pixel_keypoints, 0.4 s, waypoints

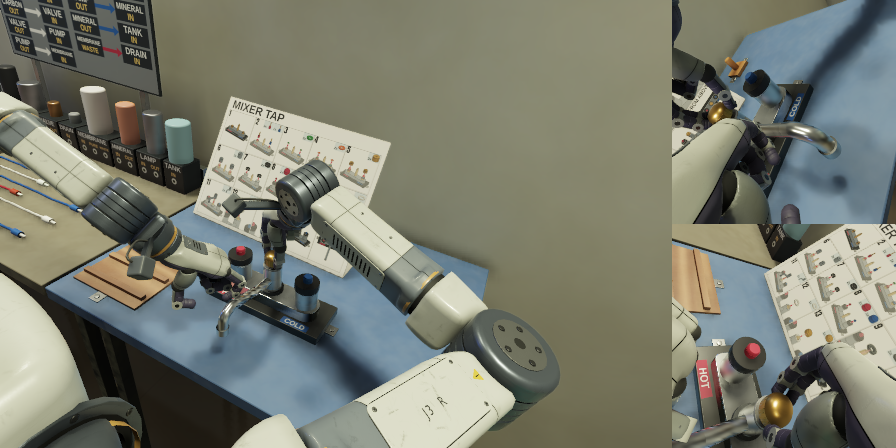R -115 60 728, -13 84 53, -35 -54 76, 25, tips 15 26 124, 24 67 125, 6 65 125, -11 43 56, -22 42 51. L -219 140 667, -12 84 53, -91 13 -40, 27, tips 16 -18 107, 16 -76 108, 6 -44 74, -10 -41 66, -22 -39 59. Base. Camera 576, 12 -84 -53

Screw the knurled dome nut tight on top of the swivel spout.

R441465501434554507442541494t501504500i500498500m500499500r500500500l500500500 L369536500361622501385614498t500501500i500500500m500500500r500500500l501499500 B500500500
